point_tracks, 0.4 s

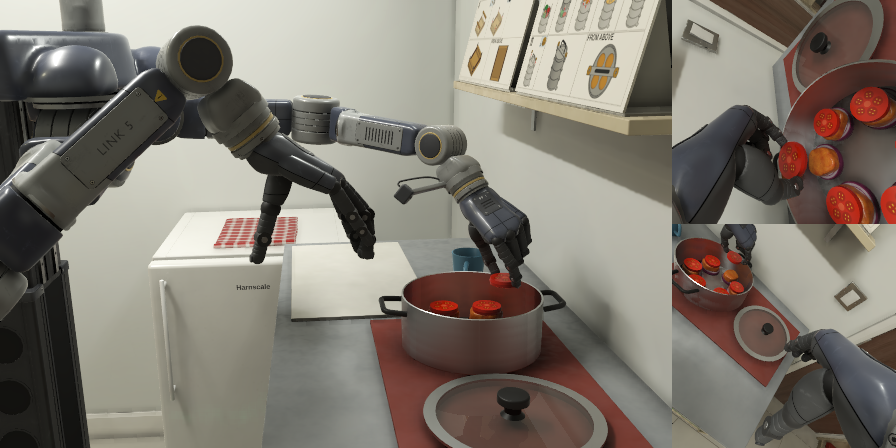R -29 28 770, 2 97 25, 98 -8 20, 96, tips 15 -12 123, 21 106 124, 4 106 125, -13 107 122, -28 104 102. L 272 81 1098, 35 87 35, -34 -23 91, 28, tips 15 -16 125, 15 -75 125, 6 -44 69, -10 -41 61, -22 -40 55. Base. Camera 490, -2 -97 -25
0: (305.2, 141.7, 0.739)
1: (257.6, 252.4, 0.758)
2: (358.9, 243.6, 0.781)
3: (0.015, -0.012, 0.123)
4: (0.021, 0.106, 0.124)
5: (0.004, 0.106, 0.125)
6: (-0.013, 0.107, 0.122)
7: (-0.028, 0.104, 0.102)
10: (483.8, 207.9, 1.056)
11: (495.7, 269.2, 1.119)
12: (512.6, 277.9, 1.076)
13: (0.015, -0.016, 0.125)
14: (0.015, -0.075, 0.125)
15: (0.006, -0.044, 0.069)
16: (-0.010, -0.041, 0.061)
17: (-0.022, -0.040, 0.055)
base: (0.000, 0.000, 0.000)

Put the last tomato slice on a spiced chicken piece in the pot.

0: (305.1, 141.7, 0.739)
1: (257.6, 252.4, 0.758)
2: (358.8, 243.6, 0.781)
10: (489.1, 229.2, 1.064)
11: (503.2, 290.4, 1.121)
12: (514.8, 297.0, 1.090)
13: (0.015, -0.021, 0.124)
14: (0.016, -0.072, 0.124)
16: (-0.010, -0.041, 0.062)
17: (-0.021, -0.040, 0.055)
